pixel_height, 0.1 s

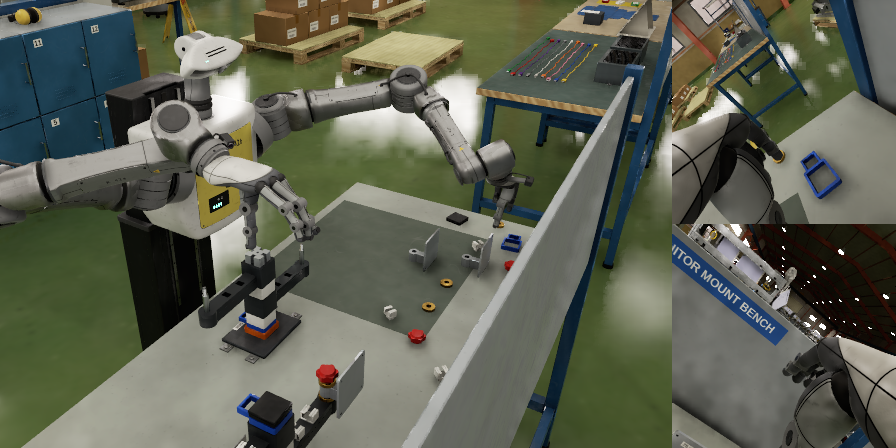R -81 504 847, 35 89 -28, 77 -45 -45, 104, tips 9 -10 133, 25 112 135, 6 113 135, -11 113 131. L 464 822 1496, 0 100 0, -49 0 -87, 60, tips 10 1 134, 16 -103 136, 7 -47 80, -11 -44 72. Base. Camera 940, 1 50 87, 100 -1 0

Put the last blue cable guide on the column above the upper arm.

R279234435500500500500t500500500i500500500m500500500r500500500 L512220085501490499501t500500500i500500500m500500500r500500500 B500500500
